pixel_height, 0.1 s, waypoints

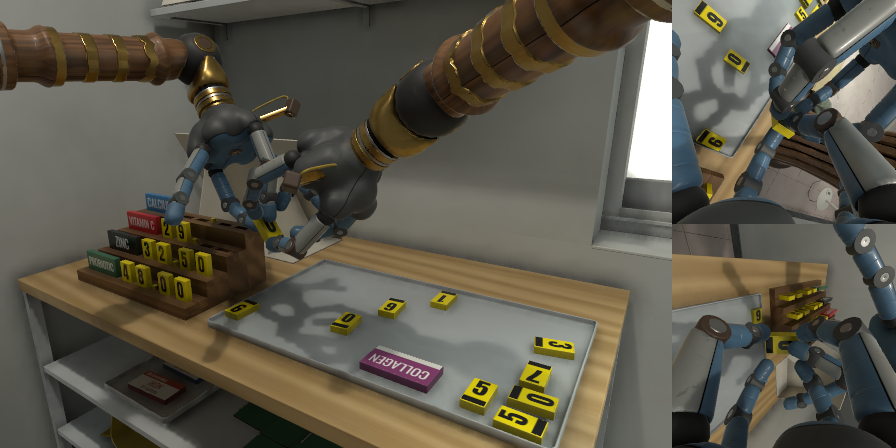R -84 184 648, -67 60 45, 5 -57 82, 52, tips 0 -37 178, 35 -1 178, -1 35 178, -35 1 178. L -112 181 667, 39 79 -47, 67 -60 -44, 7, tips 0 13 178, 138 0 163, 0 -14 179, -138 0 164. Base. Camera 377, -1 28 96, 100 2 0

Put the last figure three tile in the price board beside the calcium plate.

R292214204499500499505t500500500i502501501m500503500r497499500 L254211198501500499493t500494497i492500506m500510494r508500505 B500499500
